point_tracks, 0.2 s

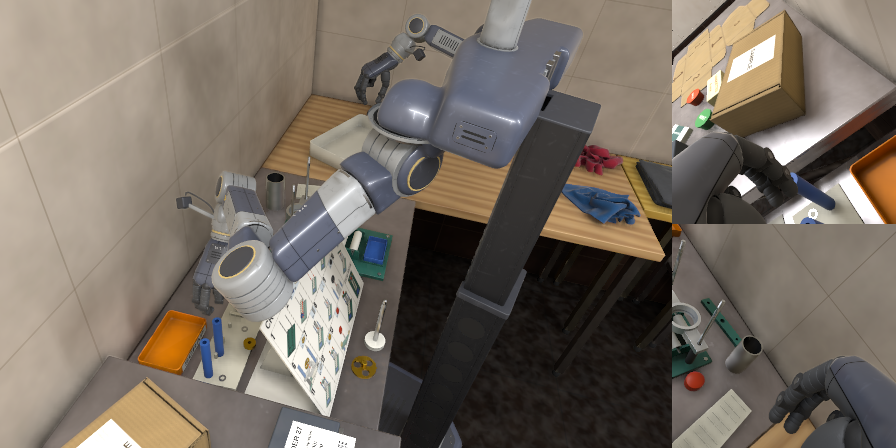R 108 -381 1408, -10 77 63, -97 7 -24, 27, tips 15 26 124, 24 68 126, 6 68 125, -10 40 66, -22 39 60. L -261 156 965, -11 76 64, 22 -61 76, 32, tips 15 -23 124, 23 -71 126, 7 -71 125, -10 -40 66, -21 -39 60. Base. Camera 1744, 10 -77 -63
0: (376.8, 59.2, 1.333)
1: (377.7, 98.2, 1.414)
2: (363.0, 98.2, 1.402)
3: (0.015, 0.026, 0.124)
4: (0.024, 0.068, 0.126)
5: (0.006, 0.068, 0.125)
6: (-0.010, 0.040, 0.066)
7: (-0.022, 0.039, 0.060)
10: (206.3, 256.3, 0.889)
11: (215.5, 288.4, 0.985)
12: (205.0, 306.7, 0.945)
13: (0.015, -0.023, 0.124)
14: (0.023, -0.071, 0.126)
15: (0.007, -0.071, 0.125)
16: (-0.010, -0.040, 0.066)
17: (-0.021, -0.039, 0.060)
base: (0.000, 0.000, 0.000)

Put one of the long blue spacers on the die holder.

0: (376.8, 59.3, 1.333)
1: (377.8, 98.3, 1.414)
2: (363.1, 98.4, 1.402)
3: (0.015, 0.025, 0.124)
7: (-0.021, 0.039, 0.060)
10: (199.8, 278.3, 0.862)
11: (208.8, 309.2, 0.958)
12: (200.4, 329.5, 0.918)
13: (0.015, -0.023, 0.125)
16: (-0.010, -0.041, 0.065)
17: (-0.021, -0.039, 0.059)
